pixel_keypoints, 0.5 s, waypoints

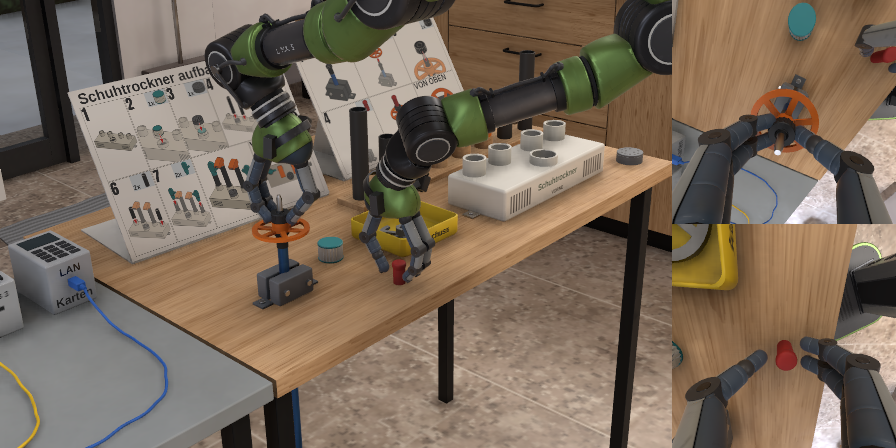R 95 65 1463, 10 92 37, 78 15 -61, 35, tips 0 -27 145, 12 26 146, -12 25 147. L -80 -16 1401, -4 89 45, 89 24 -40, 18, tips 0 18 144, 12 -17 146, -12 -17 146. Base. Camera 685, -5 -91 -41

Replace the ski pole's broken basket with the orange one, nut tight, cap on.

R554453500t500500500i500501500m500500500 L435371497441488498445477501t500466480i500529485m500527488 B500500500
